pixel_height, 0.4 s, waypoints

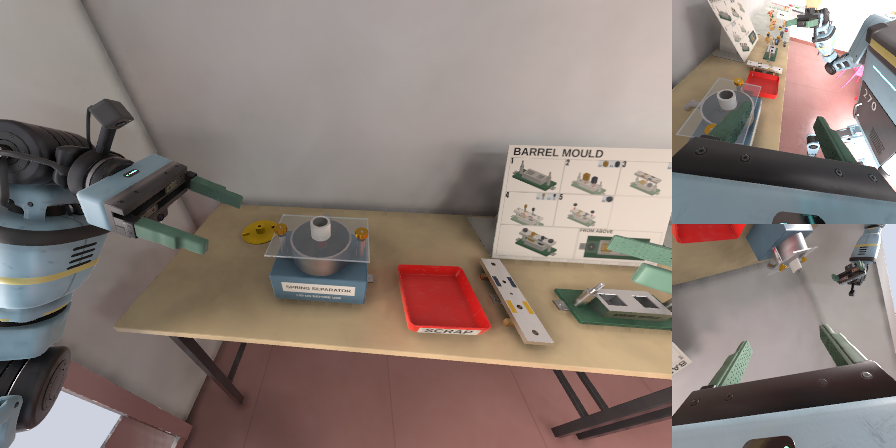R 347 193 176, -76 8 65, -64 -28 -72, 95. L -163 187 244, 92 39 -10, -11 0 -99, 88. Base. Head 2 39. Camera 467, 0 63 78, 100 0 0

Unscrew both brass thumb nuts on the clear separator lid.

R576236283450480533484 L235213279511531551481 B500500500
